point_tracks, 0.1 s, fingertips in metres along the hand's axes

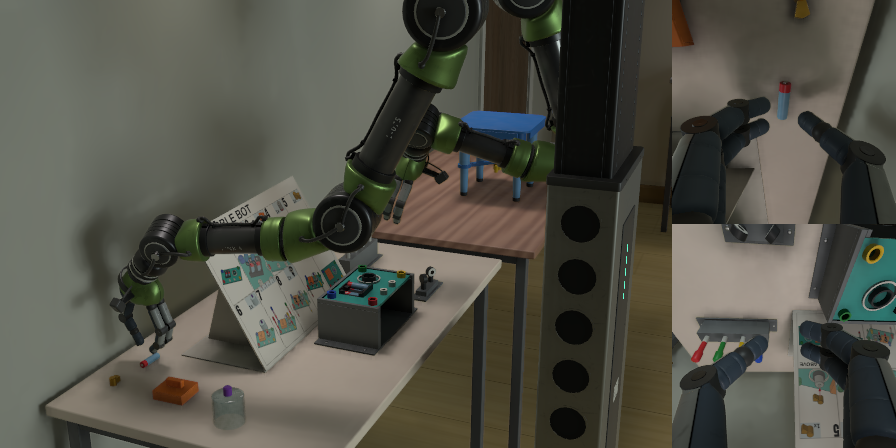R 130 -26 2009, -26 88 40, -30 32 -90, 30, tips 0 -24 146, 12 23 146, -12 23 146. L -359 223 1762, 3 92 39, -87 -17 46, 26, tips 0 22 146, 12 -21 146, -12 -21 146. Base. Camera 1579, -2 -95 -32
0: (410.7, 161.1, 1.961)
1: (397.2, 207.4, 2.032)
2: (391.7, 214.5, 1.986)
3 thumb: (0.000, -0.024, 0.146)
4 index: (0.012, 0.023, 0.146)
5 middle: (-0.012, 0.023, 0.146)
10: (139.8, 283.7, 1.715)
11: (137.8, 336.9, 1.773)
12: (156.6, 342.4, 1.751)
13 thumb: (0.000, 0.022, 0.146)
14 index: (0.012, -0.021, 0.146)
15 middle: (-0.012, -0.021, 0.146)
base: (0.000, 0.000, 0.000)

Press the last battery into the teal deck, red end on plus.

0: (410.7, 161.1, 1.961)
1: (397.2, 207.5, 2.031)
2: (391.6, 214.5, 1.986)
4 index: (0.012, 0.023, 0.147)
5 middle: (-0.012, 0.023, 0.147)
10: (141.6, 291.1, 1.719)
11: (138.2, 343.8, 1.777)
12: (157.3, 349.7, 1.756)
